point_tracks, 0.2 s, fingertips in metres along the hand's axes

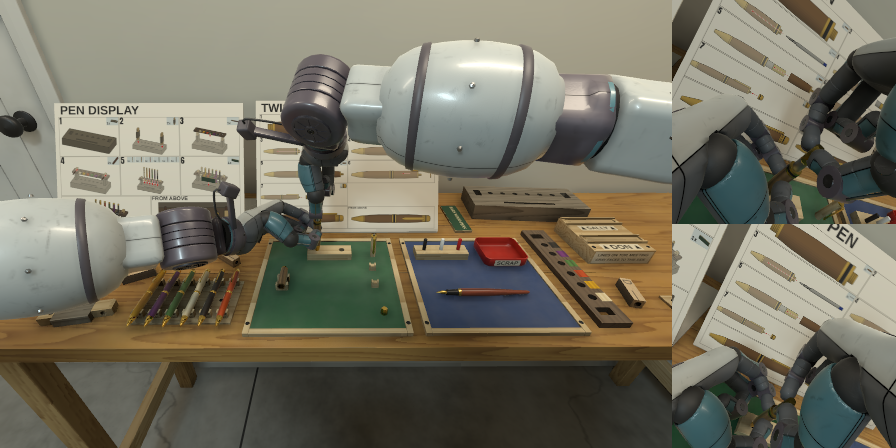R -33 -24 622, -1 85 53, 10 -52 85, 0, tips 24 44 133, 28 70 135, 9 55 79. L -31 19 652, 91 30 28, 12 45 -89, 1, tips 24 -42 133, 27 -71 136, 9 -56 79. Base. Head 0 32. Camera 420, 0 -84 -53
0: (316.5, 149.4, 0.558)
1: (316.8, 213.0, 0.613)
2: (318.3, 207.9, 0.630)
3 thumb: (0.024, 0.044, 0.133)
4 index: (0.028, 0.070, 0.135)
5 middle: (0.009, 0.055, 0.079)
10: (260.9, 214.2, 0.619)
11: (319.9, 235.1, 0.643)
12: (319.1, 230.2, 0.661)
13 thumb: (0.024, -0.042, 0.133)
14 index: (0.027, -0.071, 0.136)
15 middle: (0.009, -0.056, 0.079)
base: (0.000, 0.000, 0.000)
head: (0.003, 0.564)

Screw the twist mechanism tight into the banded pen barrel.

0: (314.6, 149.7, 0.557)
1: (313.4, 212.9, 0.614)
2: (319.8, 208.6, 0.627)
3 thumb: (0.025, 0.052, 0.129)
4 index: (0.029, 0.061, 0.130)
5 middle: (0.009, 0.055, 0.080)
10: (260.3, 214.5, 0.618)
11: (319.3, 235.4, 0.643)
12: (318.5, 230.7, 0.661)
13 thumb: (0.028, -0.060, 0.125)
14 index: (0.032, -0.051, 0.121)
15 middle: (0.009, -0.056, 0.080)
head: (0.003, 0.565)
